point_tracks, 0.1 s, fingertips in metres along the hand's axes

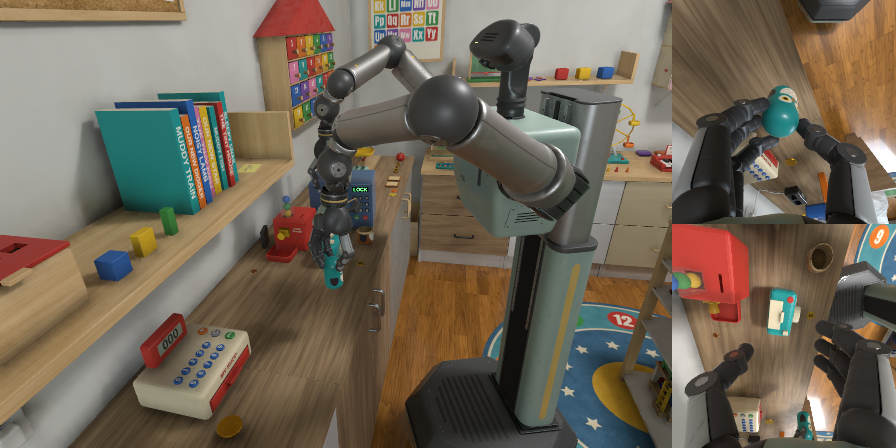R -15 -125 1272, 5 90 43, 99 0 -11, 71, tips 0 -45 145, 23 44 146, 0 44 146, -23 44 146. L -8 89 957, -2 92 40, 71 30 -64, 37, tips 0 22 144, 23 -25 147, 0 -32 148, -23 -12 143. Base. Camera 1464, -6 -90 -43
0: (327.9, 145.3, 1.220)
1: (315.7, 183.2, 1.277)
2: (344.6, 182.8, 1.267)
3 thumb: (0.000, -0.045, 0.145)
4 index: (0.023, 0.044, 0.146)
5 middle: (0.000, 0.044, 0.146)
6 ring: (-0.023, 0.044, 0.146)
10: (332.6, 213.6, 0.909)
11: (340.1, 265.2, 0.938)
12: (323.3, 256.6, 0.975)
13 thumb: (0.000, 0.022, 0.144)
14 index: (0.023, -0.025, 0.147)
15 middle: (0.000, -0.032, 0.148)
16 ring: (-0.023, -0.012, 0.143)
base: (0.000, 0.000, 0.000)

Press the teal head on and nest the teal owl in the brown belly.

0: (327.8, 145.4, 1.220)
1: (315.6, 183.4, 1.276)
2: (344.7, 182.9, 1.266)
3 thumb: (0.000, -0.046, 0.145)
10: (332.5, 214.0, 0.908)
11: (337.6, 264.3, 0.942)
12: (325.4, 258.1, 0.969)
13 thumb: (0.000, 0.004, 0.137)
14 index: (0.023, -0.012, 0.143)
15 middle: (0.000, -0.011, 0.142)
16 ring: (-0.023, -0.014, 0.143)
base: (-0.003, -0.019, -0.043)
